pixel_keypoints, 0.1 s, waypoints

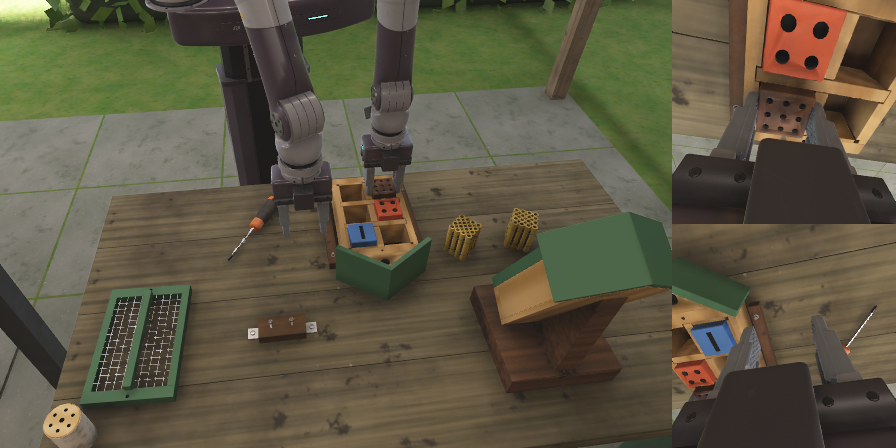R -56 2 864, 0 70 71, -99 9 -9, 55. L 100 -80 1039, -1 70 72, -99 9 -9, 50. Base. Camera 763, 0 -70 -71

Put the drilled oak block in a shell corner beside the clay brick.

R464420501489497500447503500 L550374501530444501559441501 B500500500
